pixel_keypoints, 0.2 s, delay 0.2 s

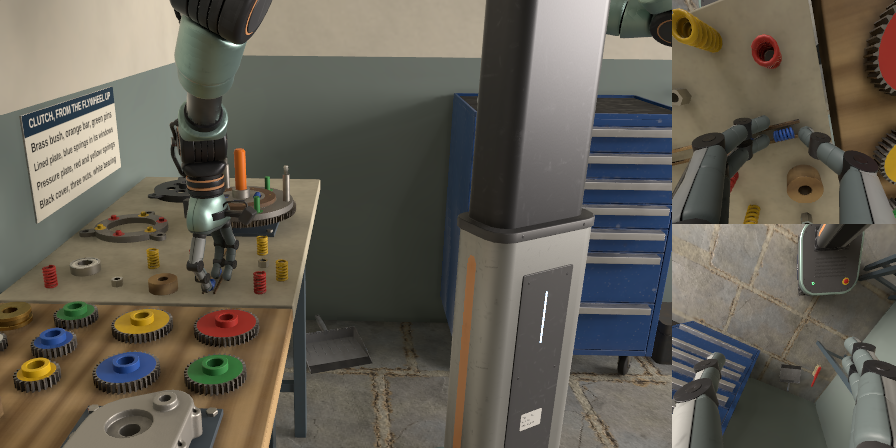R 404 -258 1462, -1 94 33, -88 15 -45, 126, tips 0 -75 146, 12 74 147, -12 74 147. L -206 88 1066, 1 94 35, -35 33 -88, 31, tips 0 25 146, 12 -23 147, -12 -23 147. Base. Camera 455, 1 -95 -32

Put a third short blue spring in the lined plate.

Rt500500500i500500500m500500500 L372481502372588508383575496t500493500i500506500m500506500 B500500500
